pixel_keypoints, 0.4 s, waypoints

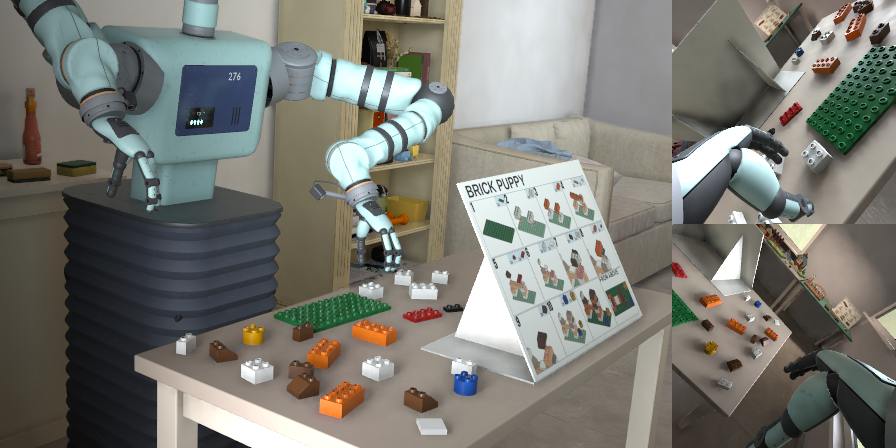R -289 -37 1221, -8 97 24, 76 21 -61, 81, tips 13 -10 103, 18 89 104, 3 90 105. L 72 72 1596, -5 97 22, -71 -19 68, 54, tips 13 -6 105, 18 -74 105, 4 -73 105. Base. Camera 467, 5 -98 -22

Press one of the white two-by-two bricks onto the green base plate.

R299335499276450500319471500 L538456475516545480553561471t500509500i500492500m500491500 B500500500
